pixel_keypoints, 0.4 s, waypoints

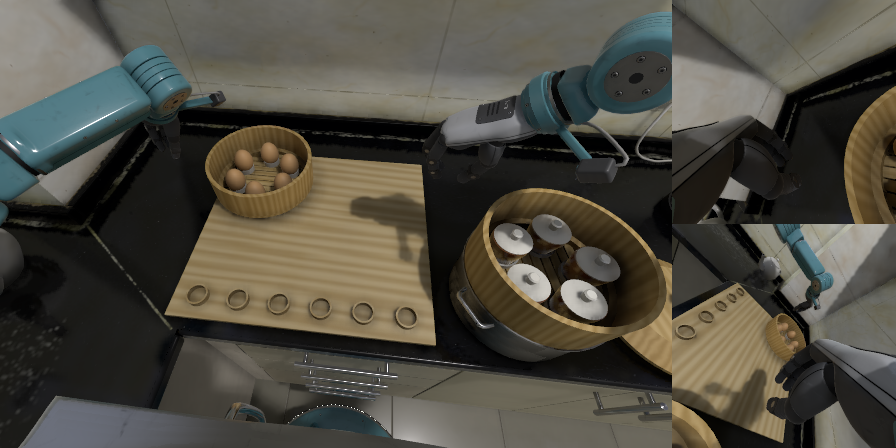R 176 -79 455, 4 43 90, -93 -31 19, 22, tips 15 28 124, 21 66 125, 4 65 125. L -346 -158 623, -15 61 78, 69 63 -36, 21, tips 15 -29 124, 21 -64 125, 4 -65 125. Base. Head 6 54. Camera 534, 0 -58 -81

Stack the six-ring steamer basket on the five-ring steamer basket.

R570341622568412609547404602t500500500i500500500m500500500 L328305502342396494340373509t500501500i500499500m500500500 B500500500
